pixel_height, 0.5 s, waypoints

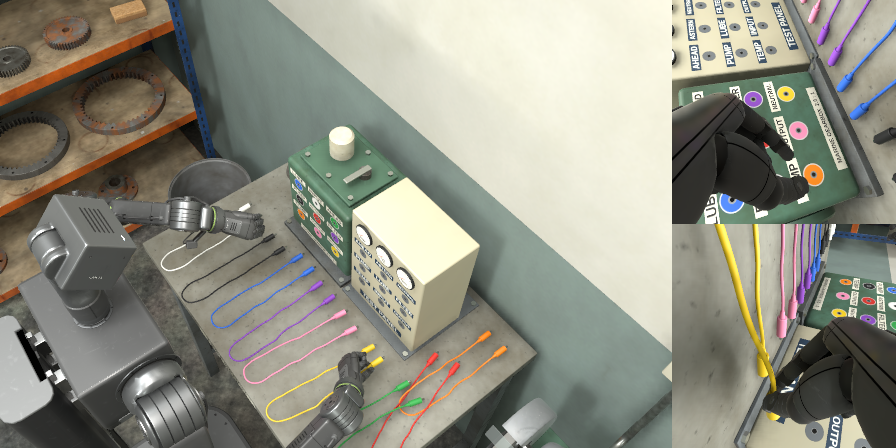R 58 1426 619, 67 60 43, -53 0 85, 0, tips 13 30 105, 14 46 106, 5 37 58, -8 35 51, -18 34 47. L -214 1318 947, 35 67 66, -88 0 47, 8, tips 13 -24 105, 13 -54 105, 5 -36 62, -8 -34 56, -18 -32 50. Base. Camera 1464, -1 81 59, 100 1 0

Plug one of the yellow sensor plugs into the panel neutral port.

R361365060500500500500t500509497i502490497m500500500r500500500l500500499 L255225147500500500499t500499500i500500500m500500500r500500501l500500500 B500500500
